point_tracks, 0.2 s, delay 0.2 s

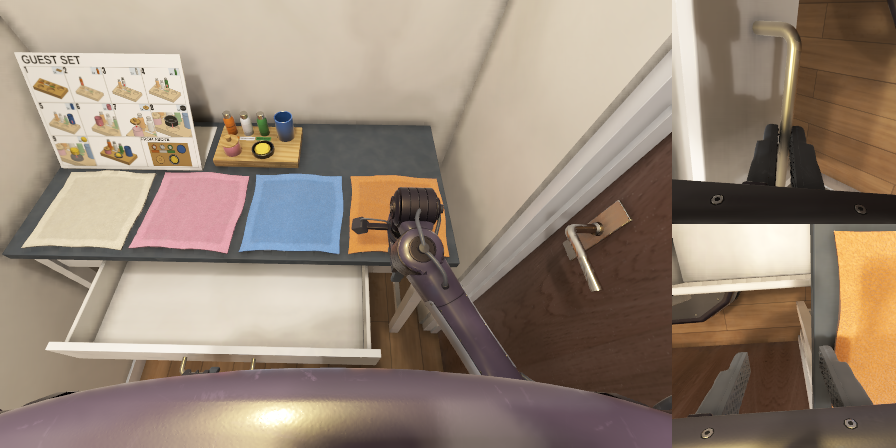R 130 86 682, 0 54 84, 0 -84 54, 59. L -274 340 688, 1 -6 100, -1 100 6, 10. Base. Head 0 57. Camera 1488, 0 -54 -84
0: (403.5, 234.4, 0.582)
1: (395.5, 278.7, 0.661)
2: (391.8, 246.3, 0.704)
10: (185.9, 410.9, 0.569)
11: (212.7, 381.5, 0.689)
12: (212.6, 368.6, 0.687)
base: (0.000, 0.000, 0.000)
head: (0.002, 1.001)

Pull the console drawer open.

0: (403.7, 234.8, 0.580)
1: (395.6, 279.1, 0.660)
2: (391.9, 246.7, 0.702)
10: (184.7, 414.5, 0.565)
11: (211.4, 389.7, 0.686)
12: (211.5, 367.9, 0.684)
head: (0.003, 1.000)
